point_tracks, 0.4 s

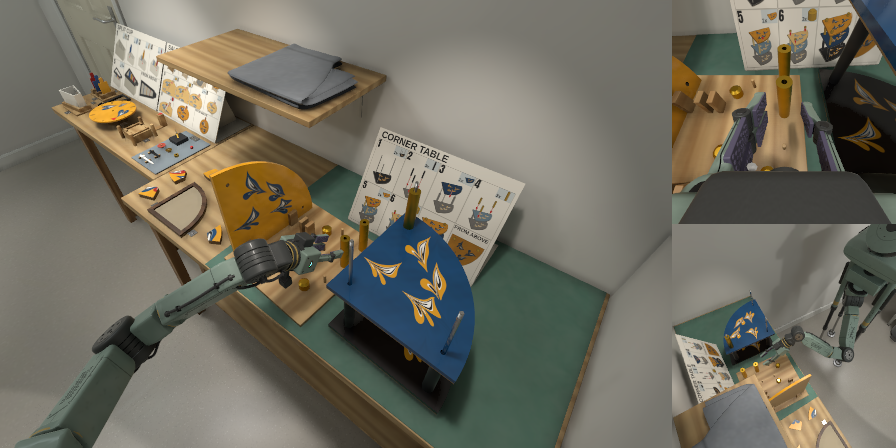R -18 61 905, 56 -4 83, 74 48 -47, 44. Base. Camera 1604, 0 -70 -71
0: (296.7, 252.9, 0.806)
1: (318.6, 241.1, 0.920)
2: (337.3, 254.3, 0.890)
base: (0.000, 0.000, 0.000)

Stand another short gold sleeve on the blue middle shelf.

0: (311.2, 250.4, 0.850)
1: (330.5, 239.6, 0.964)
2: (348.7, 252.0, 0.934)
